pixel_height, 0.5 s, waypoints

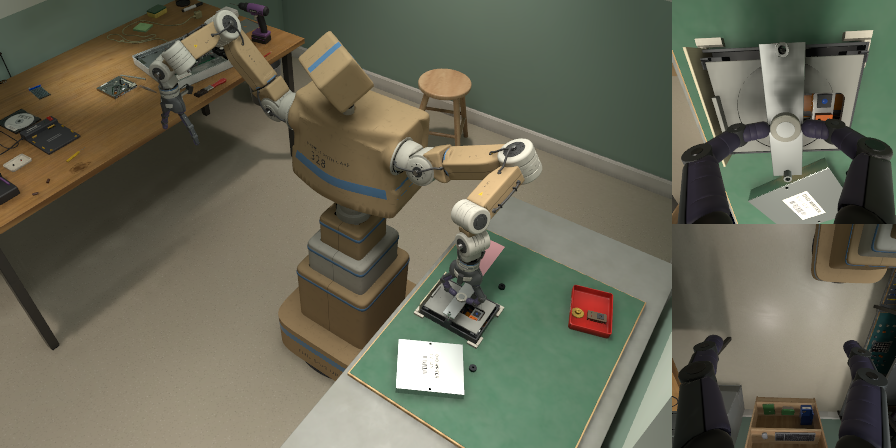R -525 1119 1557, 0 100 0, 80 0 -60, 126, tips 0 -74 146, 0 74 147. L 323 1314 1022, 0 100 0, 80 0 -60, 30, tips 0 25 130, 0 -21 130. Base. Camera 1386, -1 70 71, 100 2 0

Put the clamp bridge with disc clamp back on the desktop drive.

R179132267500500500500 L459299065500501500486t500497499i500505498 B499500500
